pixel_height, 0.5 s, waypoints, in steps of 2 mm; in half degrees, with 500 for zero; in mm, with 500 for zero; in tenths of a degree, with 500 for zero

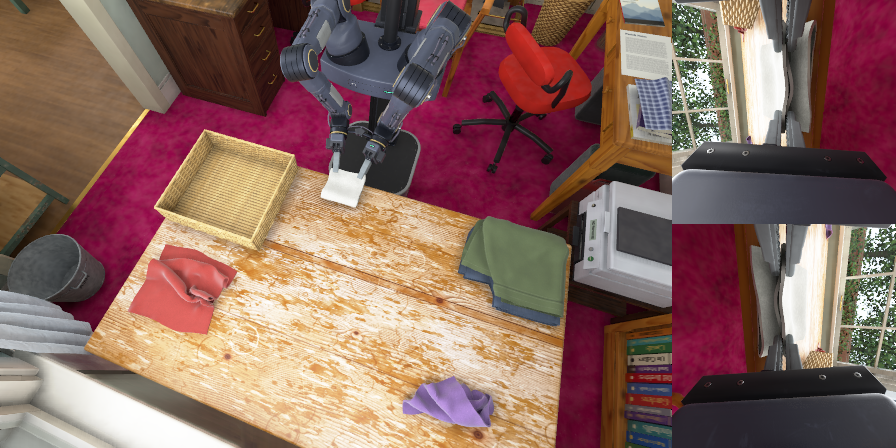R -42 1047 699, -10 40 -91, -6 -92 -39, 4. L 52 1047 667, -47 40 -78, 20 92 34, 6. Base. Camera 1837, -4 91 41, 100 4 0

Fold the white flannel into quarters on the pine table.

R336168392497500501497 L361174392498500501501 B499500500
